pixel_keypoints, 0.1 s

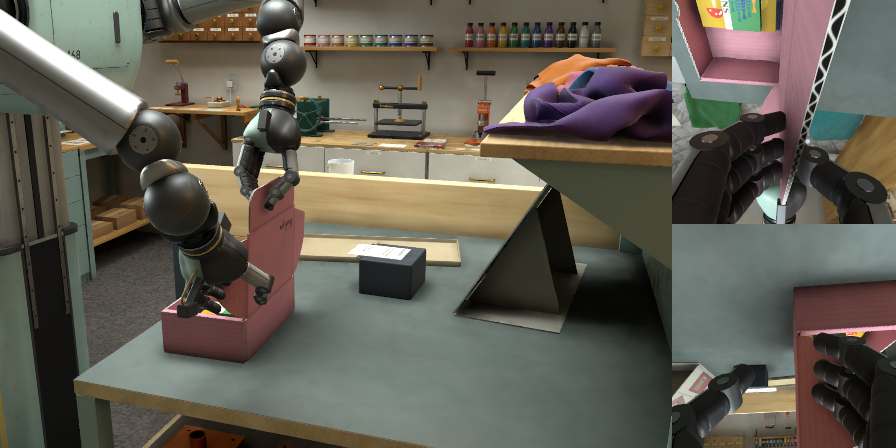R -143 103 1003, 19 55 81, -96 -7 27, 47, tips 0 -33 145, 23 32 147, 0 32 146, -23 29 146. L -115 -39 1095, -12 97 -19, 96 6 -27, 0, tips 0 9 144, 23 -6 146, 0 -6 146, -23 -5 146. Base. Camera 1352, 0 -96 -26

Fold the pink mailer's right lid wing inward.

R364544523413597527375592525t500501500i500500500m500500500r500502500 L438360501433467502422466502t500478488i500513494m500510495r500513494 B500500500
